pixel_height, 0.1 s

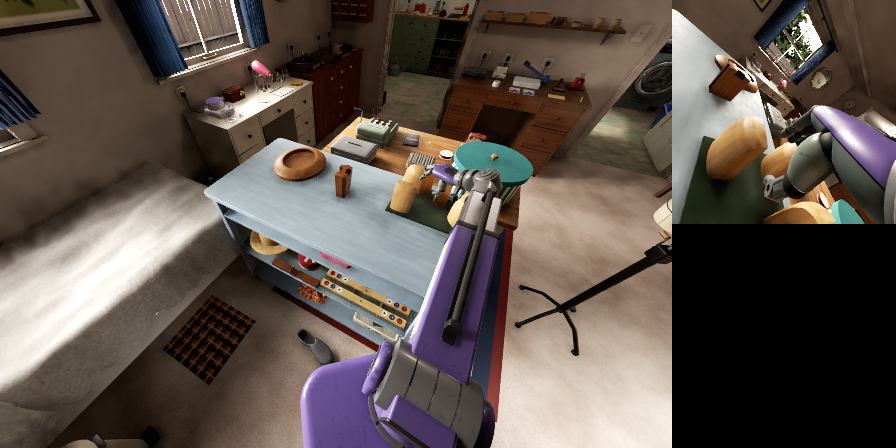R 360 585 717, -12 90 41, -51 -41 76, 62, tips 15 10 122, 21 86 123, 4 86 123, -12 88 120, -28 89 104. Base. Head -12 49. Camera 754, 0 75 66, 100 0 0

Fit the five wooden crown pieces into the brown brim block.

R444187176510483472502t500499500i500501500m500501500r500500500l500501500 B500500500
